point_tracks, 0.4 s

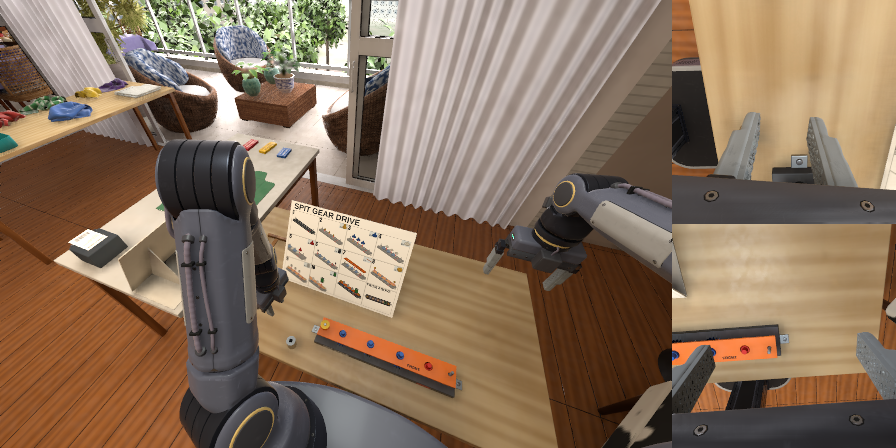R 401 114 558, 0 71 71, 94 25 -25, 110. L -179 240 746, 0 71 71, 45 -63 63, 36. Base. Camera 1597, 0 -71 -71
0: (549.2, 238.6, 0.473)
1: (484.8, 266.3, 0.574)
2: (550.5, 283.7, 0.542)
10: (266.4, 282.3, 0.661)
11: (279.9, 296.7, 0.764)
12: (268.4, 312.5, 0.728)
base: (0.000, 0.000, 0.000)

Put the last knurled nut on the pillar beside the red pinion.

0: (550.3, 239.2, 0.472)
1: (485.4, 266.8, 0.573)
2: (551.3, 284.3, 0.541)
10: (266.6, 282.7, 0.660)
11: (280.0, 296.9, 0.762)
12: (268.5, 312.8, 0.727)
base: (0.027, 0.024, 0.000)
